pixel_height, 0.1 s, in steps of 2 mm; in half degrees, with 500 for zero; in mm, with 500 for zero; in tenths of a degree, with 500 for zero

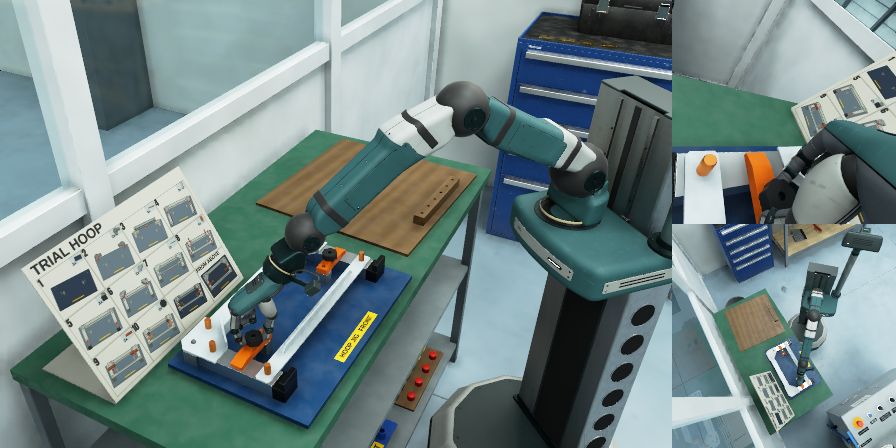R -154 849 887, 2 100 -5, -96 0 -27, 16, tips 13 25 124, 15 67 125, 7 45 63. Base. Camera 1746, 0 55 83, 100 -1 0

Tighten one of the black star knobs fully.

R252335448496506499485t516531488i504473491m500500500 B500500500
